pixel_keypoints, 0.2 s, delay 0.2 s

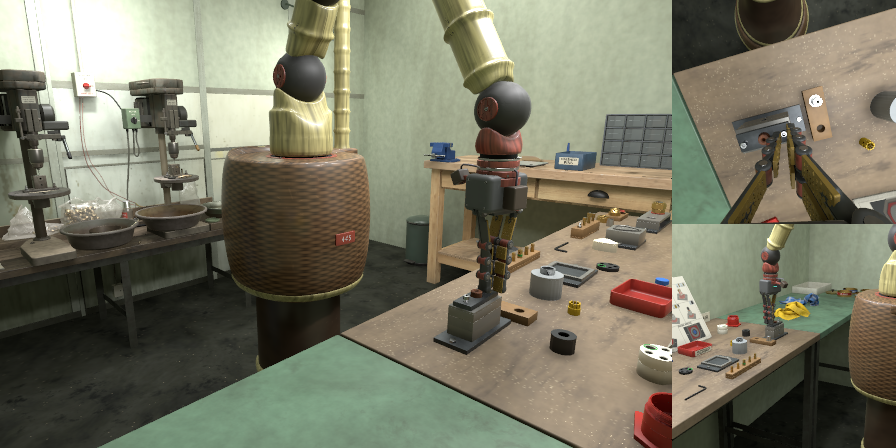R 257 94 747, 1 97 23, 85 -13 51, 8. Base. Camera 1174, -1 -97 -23

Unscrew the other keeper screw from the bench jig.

R657477505653584502652578507 B500500500
